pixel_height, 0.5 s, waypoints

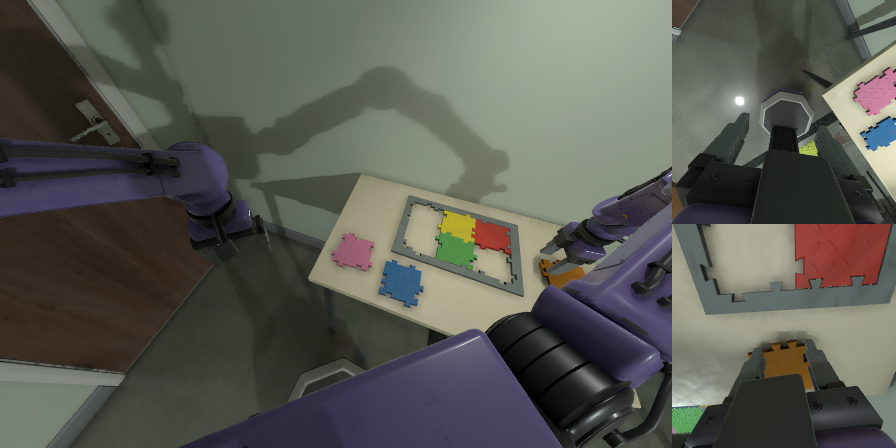R 626 581 313, 0 100 0, 27 0 96, 58. L -200 411 243, 0 100 0, 95 0 31, 94. Base. Camera 638, 0 79 61, 100 0 0

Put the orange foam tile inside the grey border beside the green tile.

R541266017 L241251227 B500500500
